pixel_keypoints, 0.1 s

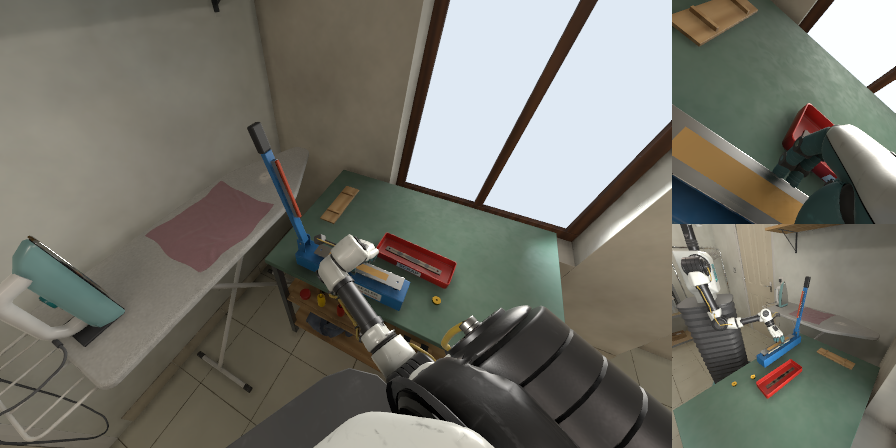R 72 133 832, 0 69 72, 47 -64 61, 43, tips 15 17 124, 24 75 126, 7 75 125, -10 43 55, -22 42 51. Base. Head -33 46. Camera 793, 0 -69 -72

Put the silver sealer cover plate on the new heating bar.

R523526504518568509523552498t501522495i499489498m500489497r500500500l500500500 B500500500
